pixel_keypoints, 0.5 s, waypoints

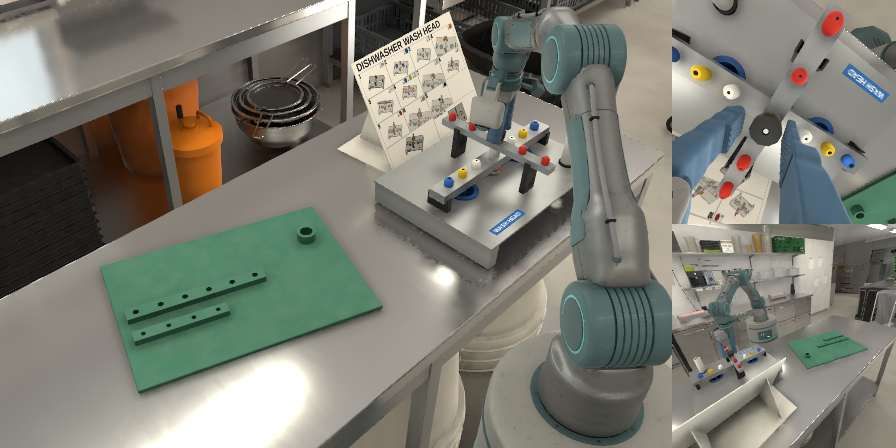R 364 -200 1587, -1 77 64, -49 55 -67, 48. Base. Camera 1041, 1 -77 -64

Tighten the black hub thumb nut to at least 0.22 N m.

R675299501656358500678378502 B500500500
